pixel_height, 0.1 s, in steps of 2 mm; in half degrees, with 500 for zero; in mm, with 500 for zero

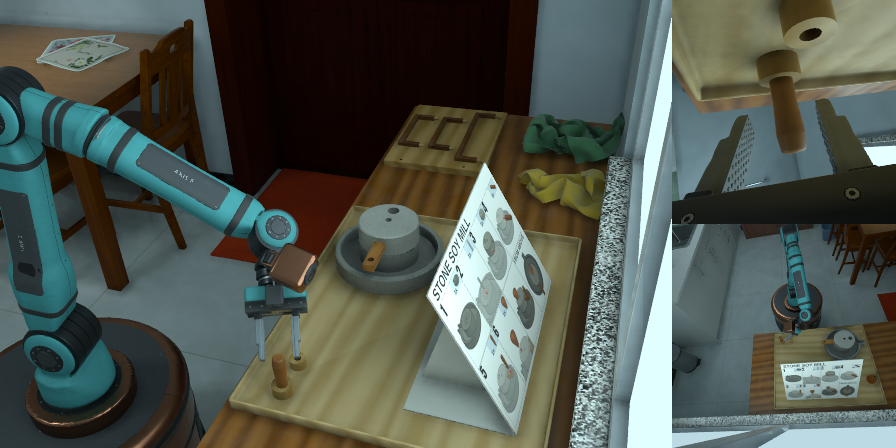R -163 908 953, 4 59 -81, 100 0 5, 50. Camera 1759, -4 56 83, 100 7 0

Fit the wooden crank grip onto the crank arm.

R279354425499500499500
